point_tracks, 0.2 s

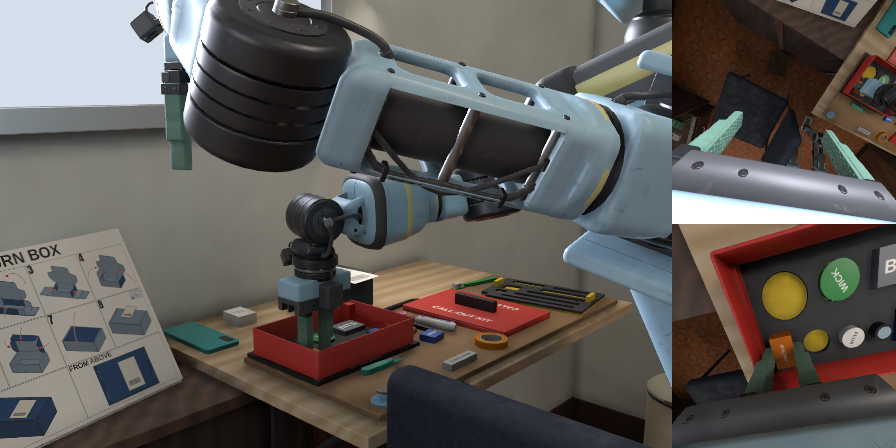R -31 195 1082, 0 98 19, 71 -14 69, 27. L -122 -75 740, 0 98 19, 51 -16 84, 110. Base. Camera 438, -1 -98 -19
0: (314.3, 274.2, 1.059)
1: (303.6, 353.0, 1.065)
2: (325.7, 345.0, 1.098)
10: (216.6, 35.6, 0.717)
11: (257.5, 148.1, 0.794)
12: (177.1, 157.2, 0.685)
base: (0.000, 0.000, 0.000)

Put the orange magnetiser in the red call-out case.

0: (314.3, 274.9, 1.059)
1: (304.5, 353.3, 1.067)
2: (324.9, 346.0, 1.097)
10: (216.7, 35.5, 0.717)
11: (257.5, 148.0, 0.794)
12: (177.1, 157.2, 0.685)
